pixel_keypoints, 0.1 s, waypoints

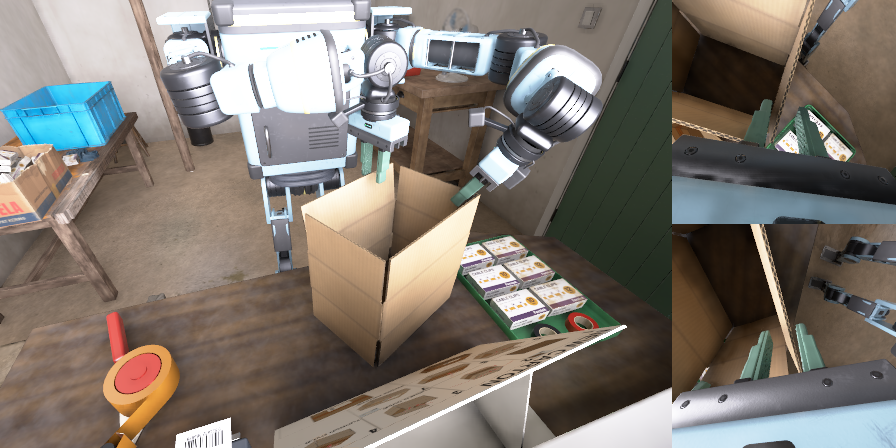R 78 -106 646, 1 77 64, -66 -48 58, 30. L 248 -57 613, -36 51 78, 65 -47 60, 30. Base. Camera 586, -2 -80 -59

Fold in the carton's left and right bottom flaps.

R542309469546408472528395474 L689364456641426463632442461 B500500500
